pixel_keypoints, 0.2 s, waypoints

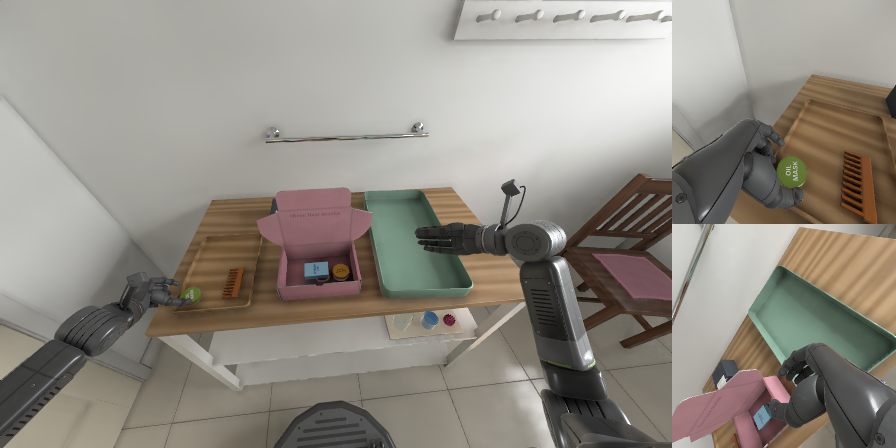R 220 21 576, -92 2 40, 40 3 92, 37, tips 15 21 124, 21 73 125, 4 73 125, -12 74 122, -28 76 109. L -440 192 633, 39 29 87, 75 45 -48, 45, tips 15 -5 124, 15 -88 126, 6 -43 74, -10 -40 66, -21 -39 60. Base. Head -5 42. Camera 632, 0 -73 -69

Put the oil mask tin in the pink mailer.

R638511500583511494584511506t500499500i500500500r500500500l500500500 L295599505349609508341592501t500497500i500502500m500500500r500500500l501500500 B500500500 E499499
